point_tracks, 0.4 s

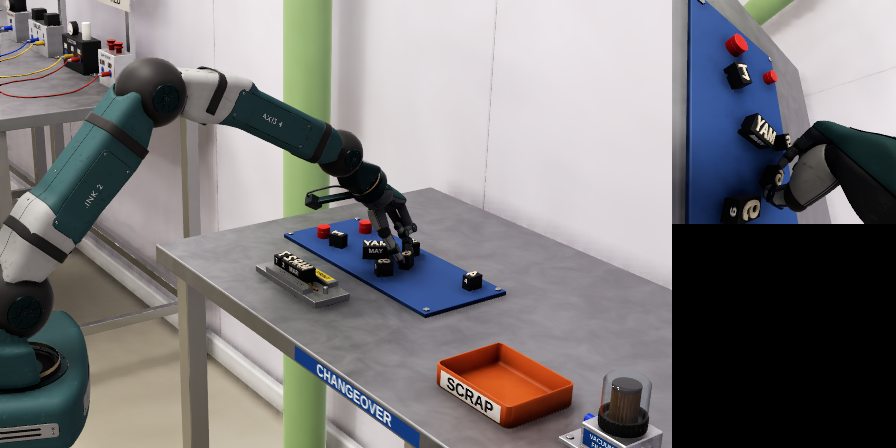R 117 46 1920, 37 92 15, 42 -31 86, 17, tips 16 23 124, 15 66 126, 6 43 74. Camera 736, 2 -94 -34
0: (377.5, 185.3, 1.902)
1: (399.1, 253.4, 1.904)
2: (406.9, 246.4, 1.936)
3: (0.016, 0.023, 0.124)
4: (0.015, 0.066, 0.126)
5: (0.006, 0.043, 0.074)

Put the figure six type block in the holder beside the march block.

0: (377.4, 185.8, 1.903)
1: (400.8, 252.2, 1.912)
2: (405.1, 248.4, 1.929)
3: (0.016, 0.029, 0.124)
4: (0.016, 0.058, 0.124)
5: (0.006, 0.043, 0.072)
